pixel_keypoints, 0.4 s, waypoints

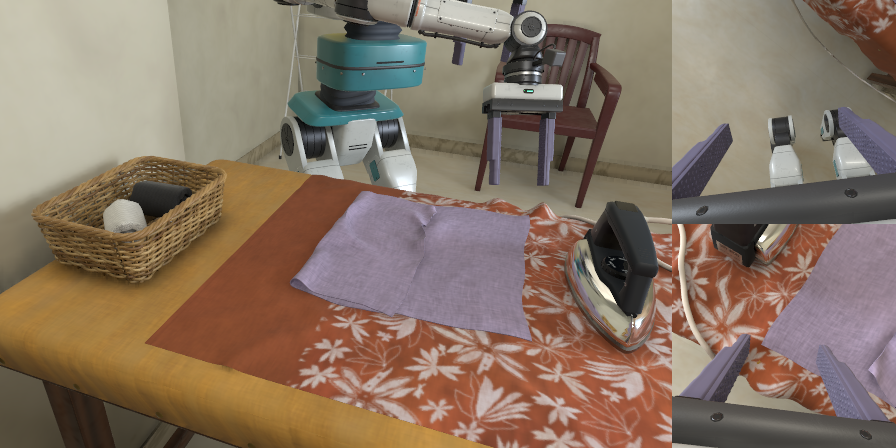R 332 -82 870, -1 100 7, -100 -1 -8, 80. L 322 -364 1049, -5 88 48, -89 18 -41, 128. Camera 409, 4 -88 -48

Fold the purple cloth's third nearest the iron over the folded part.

R684374500699474495665473500 L656161500618253500670249500
